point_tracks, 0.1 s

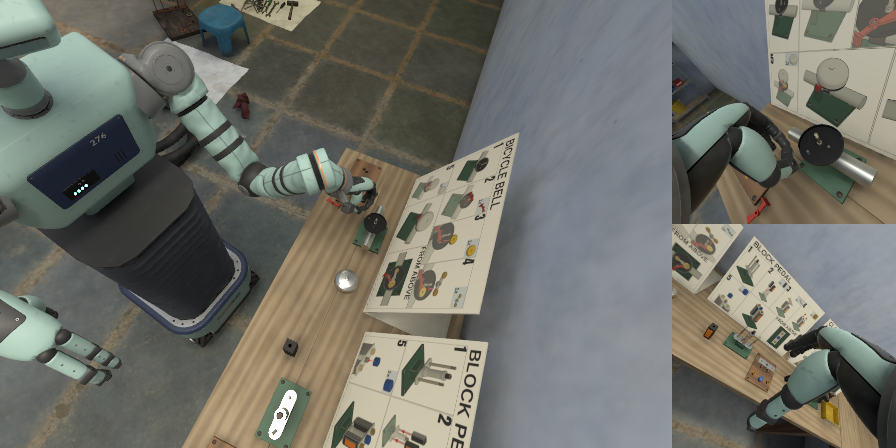R -290 131 366, -8 47 88, 84 51 -20, 81, tips 13 -10 103, 18 89 104, 3 90 105. L 70 -35 776, 17 66 74, -72 59 -36, 0, tips 14 -34 91, 16 -44 92, 5 -37 62. Base. Camera 751, 7 -47 -88
0: (-15.5, 316.2, 0.261)
1: (48.0, 314.3, 0.376)
2: (108.6, 366.3, 0.356)
3: (0.013, -0.010, 0.103)
4: (0.018, 0.089, 0.104)
5: (0.003, 0.090, 0.105)
10: (358.8, 168.9, 0.687)
11: (361.7, 210.5, 0.772)
12: (367.4, 205.7, 0.779)
13: (0.014, -0.034, 0.091)
14: (0.016, -0.044, 0.092)
15: (0.005, -0.037, 0.062)
base: (0.000, 0.000, 0.000)

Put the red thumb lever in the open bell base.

0: (-15.2, 316.0, 0.261)
1: (48.1, 314.3, 0.377)
2: (108.7, 366.3, 0.356)
10: (358.9, 168.9, 0.687)
11: (361.7, 210.5, 0.772)
12: (367.5, 205.7, 0.779)
13: (0.015, -0.036, 0.090)
14: (0.017, -0.041, 0.091)
15: (0.005, -0.037, 0.060)
